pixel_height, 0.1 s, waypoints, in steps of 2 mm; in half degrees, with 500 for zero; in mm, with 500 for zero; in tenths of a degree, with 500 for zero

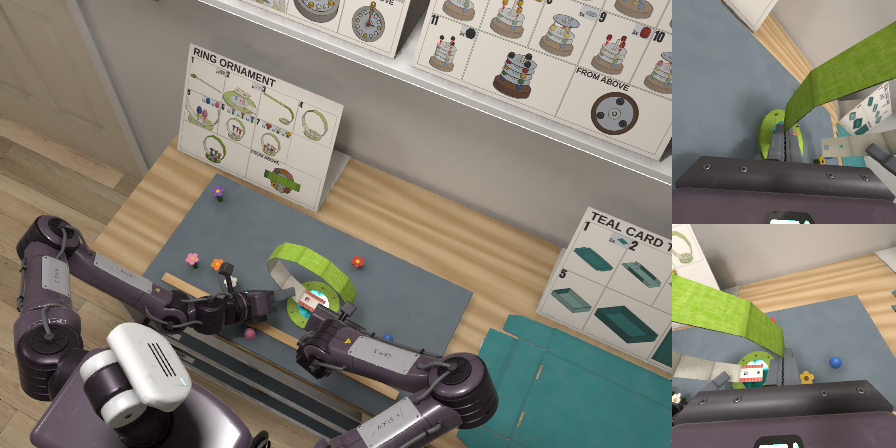R 13 1456 598, 29 63 72, 87 14 -47, 1. L -123 1538 673, 76 46 45, 62 -71 -34, 1. Base. Camera 2398, -1 87 48, 100 1 0

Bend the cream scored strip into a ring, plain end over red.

R347308471499499501499 L288291430500498500499 B500500500
